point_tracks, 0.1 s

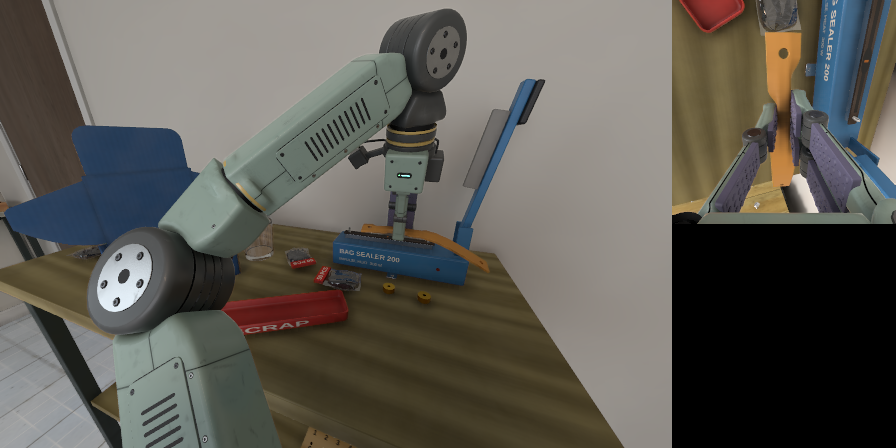R 113 6 398, 8 79 61, 32 -60 73, 11. Base. Camera 1386, 0 -94 -35
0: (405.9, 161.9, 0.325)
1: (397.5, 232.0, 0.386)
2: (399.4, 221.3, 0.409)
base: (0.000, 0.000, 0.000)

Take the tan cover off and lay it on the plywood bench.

0: (417.3, 182.2, 0.301)
1: (407.4, 256.4, 0.355)
2: (408.5, 245.6, 0.377)
